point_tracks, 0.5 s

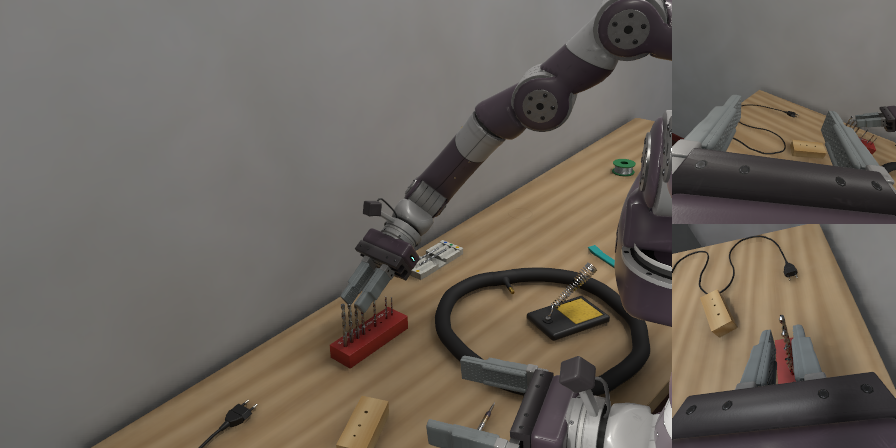R 34 127 1240, -57 78 -25, -70 -30 65, 22. L 131 191 795, -87 -11 48, 46 -50 74, 94. Camera 796, -7 -88 -46
0: (393.9, 242.2, 1.270)
1: (364.2, 303.0, 1.226)
2: (346.2, 293.8, 1.254)
10: (569.1, 425.5, 0.737)
11: (472.7, 365.6, 0.837)
12: (436.7, 436.5, 0.753)

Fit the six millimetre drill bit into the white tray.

0: (394.0, 242.3, 1.270)
1: (359.5, 300.6, 1.233)
2: (350.8, 296.2, 1.246)
10: (569.0, 425.9, 0.737)
11: (472.6, 365.9, 0.836)
12: (436.5, 436.8, 0.753)
